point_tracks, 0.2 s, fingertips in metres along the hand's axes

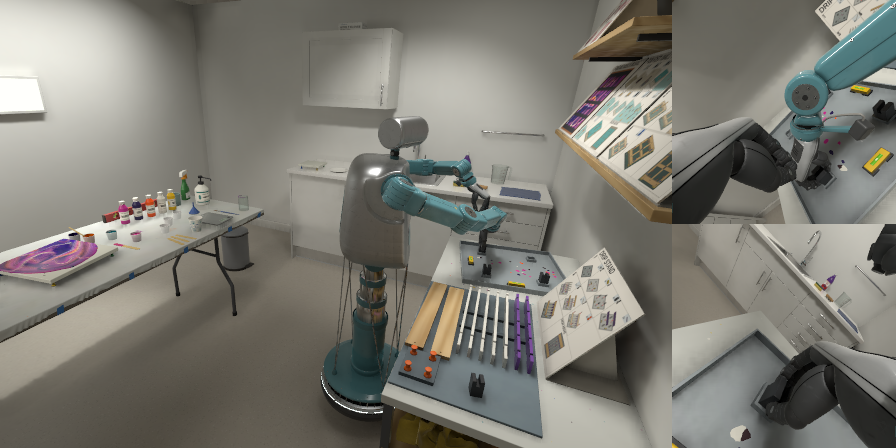R 709 109 1715, -3 93 36, 28 -34 90, 25, tips 15 26 124, 21 66 125, 4 66 125. L 672 -56 1669, -2 93 36, -93 -15 34, 0, tips 14 -42 123, 21 -50 125, 4 -49 124. Base. Camera 738, 3 -93 -36
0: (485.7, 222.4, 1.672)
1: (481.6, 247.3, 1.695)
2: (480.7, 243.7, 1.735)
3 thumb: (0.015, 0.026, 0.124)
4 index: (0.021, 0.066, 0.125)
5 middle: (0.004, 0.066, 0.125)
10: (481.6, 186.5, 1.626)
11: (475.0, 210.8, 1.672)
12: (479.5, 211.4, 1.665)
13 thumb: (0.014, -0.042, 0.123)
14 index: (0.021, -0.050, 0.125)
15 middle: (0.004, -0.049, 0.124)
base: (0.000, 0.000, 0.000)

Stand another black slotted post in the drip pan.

0: (485.6, 222.6, 1.673)
1: (481.4, 247.0, 1.702)
2: (480.8, 244.4, 1.730)
3 thumb: (0.016, 0.026, 0.124)
4 index: (0.021, 0.065, 0.125)
5 middle: (0.004, 0.065, 0.125)
10: (481.6, 186.5, 1.626)
11: (475.0, 210.9, 1.672)
12: (479.5, 211.5, 1.665)
13 thumb: (0.016, -0.053, 0.119)
14 index: (0.020, -0.041, 0.121)
15 middle: (0.004, -0.046, 0.123)
